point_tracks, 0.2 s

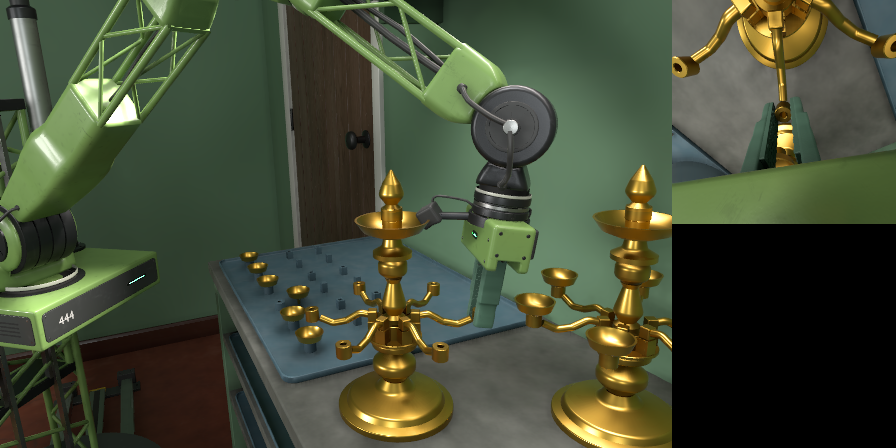R 176 124 640, -10 96 25, -2 -25 97, 17. Base. Camera 1170, -5 -97 -25
0: (495.1, 229.8, 0.611)
1: (482.0, 329.9, 0.622)
2: (473.4, 316.9, 0.658)
base: (0.000, 0.000, 0.000)

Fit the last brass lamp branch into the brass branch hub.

0: (494.9, 229.8, 0.611)
1: (484.0, 332.7, 0.615)
2: (471.8, 314.4, 0.665)
